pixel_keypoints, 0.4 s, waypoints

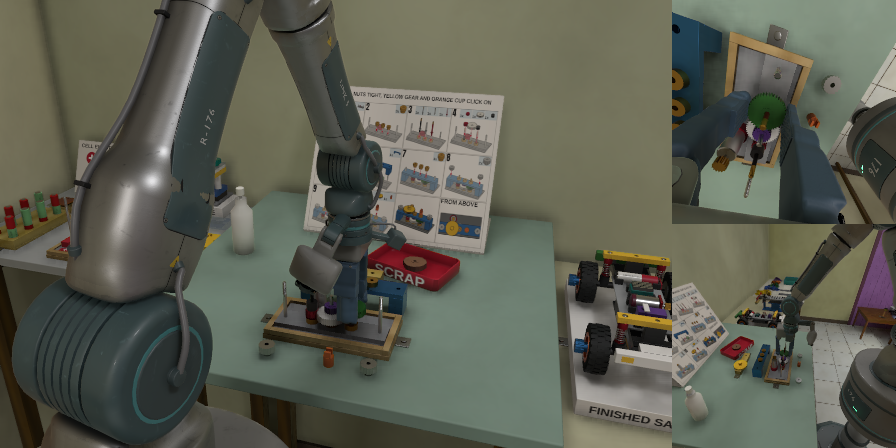R 19 142 958, 0 92 39, -29 37 -88, 42. Base. Camera 579, 0 -91 -40

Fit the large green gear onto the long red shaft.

R512533501517617507504653494 B500500500
